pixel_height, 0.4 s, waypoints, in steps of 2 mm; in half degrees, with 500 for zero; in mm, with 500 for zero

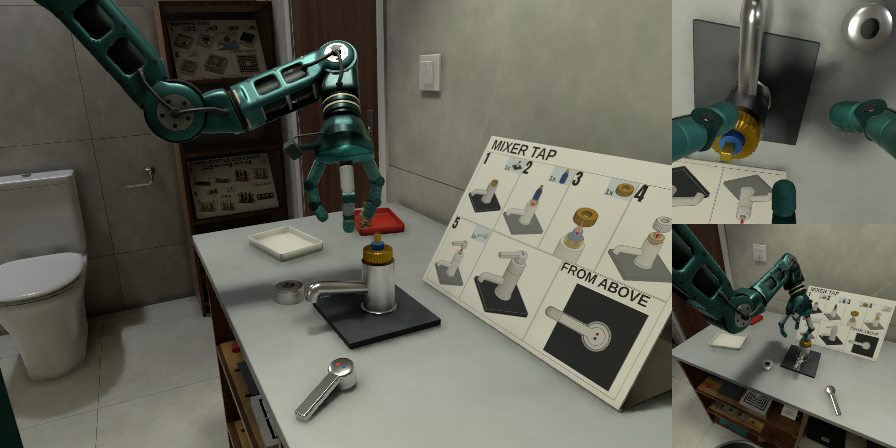R 7 239 777, 0 100 0, -5 0 100, 69, tips 0 -43 152, 37 21 153, -37 21 152. Camera 1229, -1 31 95, 100 4 0

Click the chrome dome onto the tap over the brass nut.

R300237469500450500501t500500500i501500500m500500500
